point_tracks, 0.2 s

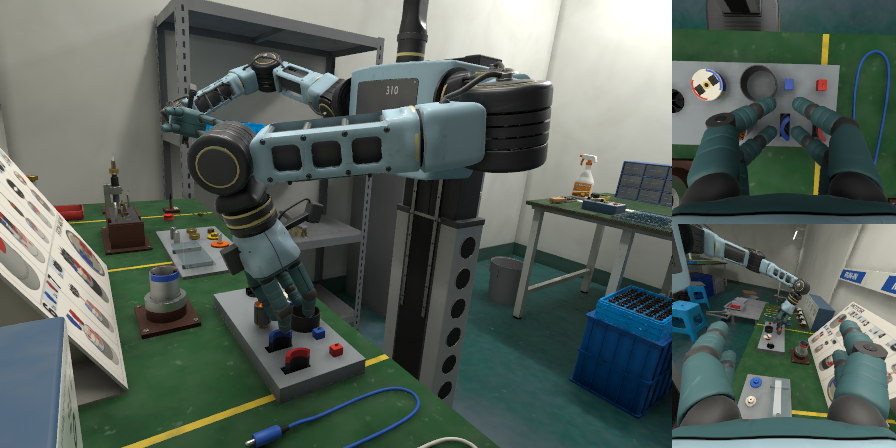R -309 -216 852, 53 32 -79, -81 -10 -58, 112, tips 19 -66 131, 19 66 131, -19 66 131, -19 -66 131. L -62 116 514, 26 86 45, 55 25 -80, 15, tips 19 16 131, 19 -16 131, -19 -16 131, -19 16 131. Base. Camera 323, 6 -96 -26
0: (185.1, 120.6, 0.946)
1: (225.4, 133.6, 0.890)
2: (165.4, 118.7, 0.813)
3: (0.019, -0.066, 0.131)
4: (0.019, 0.066, 0.131)
5: (-0.019, 0.066, 0.131)
6: (-0.019, -0.066, 0.131)
10: (257.8, 233.8, 0.461)
11: (295.0, 314.6, 0.500)
12: (283.0, 303.4, 0.528)
13: (0.019, 0.016, 0.131)
14: (0.019, -0.016, 0.131)
15: (-0.019, -0.016, 0.131)
16: (-0.019, 0.016, 0.131)
base: (0.000, 0.000, 0.000)

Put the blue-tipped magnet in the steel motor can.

0: (185.1, 120.6, 0.946)
1: (225.4, 133.7, 0.890)
2: (165.4, 118.7, 0.813)
10: (258.0, 246.7, 0.465)
11: (294.7, 326.3, 0.504)
12: (282.6, 314.2, 0.532)
